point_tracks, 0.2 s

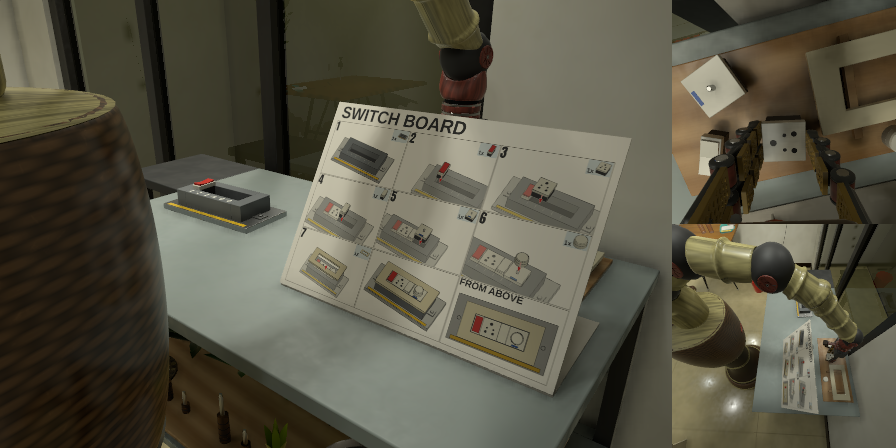R 208 -12 954, 0 93 37, 63 29 -72, 45. Base. Camera 399, 0 -93 -37
0: (456.3, 150.6, 0.910)
1: (436.8, 211.2, 0.978)
2: (465.1, 221.3, 0.931)
base: (0.000, 0.000, 0.000)

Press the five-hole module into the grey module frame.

0: (456.2, 150.7, 0.910)
1: (438.9, 212.0, 0.974)
2: (462.8, 220.5, 0.934)
